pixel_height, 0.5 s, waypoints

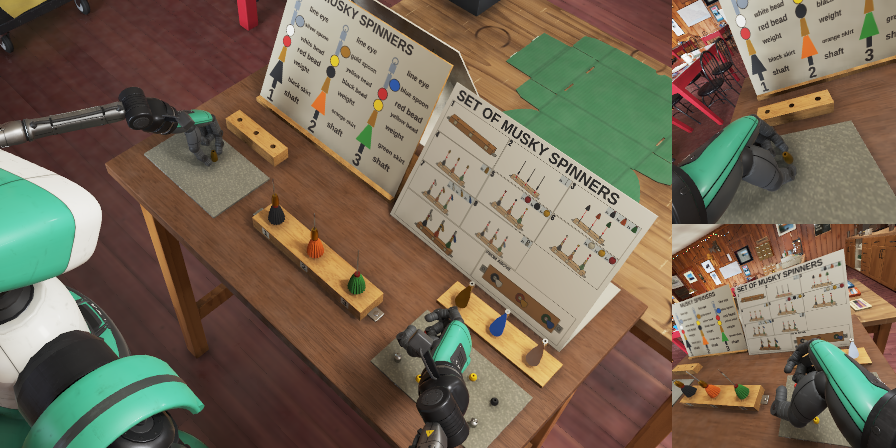R 135 1026 581, -47 58 67, 81 -1 58, 11, tips 18 28 106, 18 65 107, 6 43 74, -10 40 66, -22 39 60. L -254 1161 1062, 26 95 -16, -52 -1 -86, 11, tips 15 -28 124, 15 -66 125, 7 -44 74, -10 -40 66, -22 -39 59. Base. Camera 1181, 0 80 60, 100 -1 0

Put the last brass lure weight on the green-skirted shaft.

R416322154500500500499t500500500i500499500m500500500r500500501l501500501 L212153020500500500489t500491500i501509500m500500500r500500500l500500500 B500500500
